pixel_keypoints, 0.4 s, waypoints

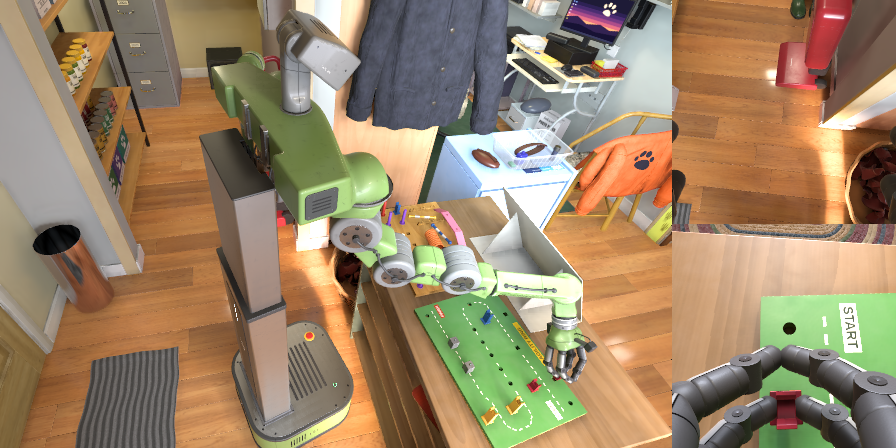R 636 416 1088, 14 97 20, -94 20 -28, 0, tips 18 -8 146, 18 5 146, -18 13 146, -18 -11 146. L -335 -455 1540, -21 28 94, 95 -18 27, 126, tips 18 74 147, 18 -74 147, -18 -74 147, -18 74 147. Base. Camera 1093, 6 -71 -70

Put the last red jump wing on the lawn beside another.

R725666507729724507723727507t500503499i500496498m500495498r500505498 L414298500432323499395328500 B500500500
